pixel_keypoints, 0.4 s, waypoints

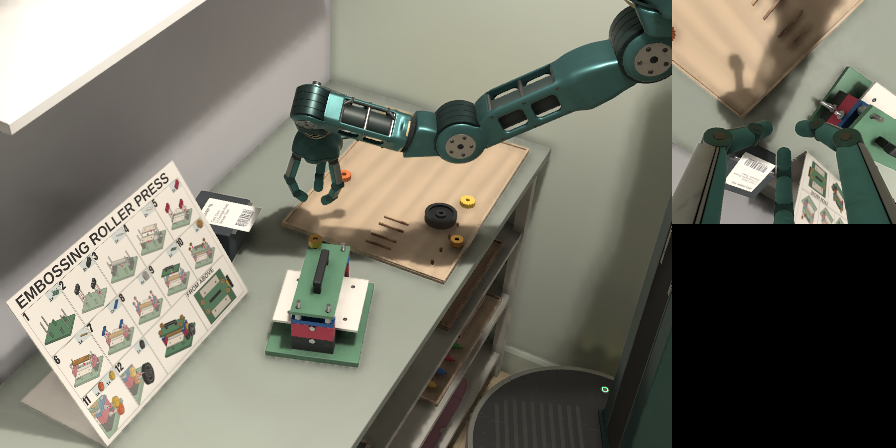R -39 -62 1846, -4 80 60, -19 59 -79, 32, tips 0 -24 152, 21 12 152, -21 12 152. Base. Camera 1303, 1 -76 -65

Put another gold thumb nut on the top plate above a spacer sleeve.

R514327574513391571509413570t500500500i501500500m499500500
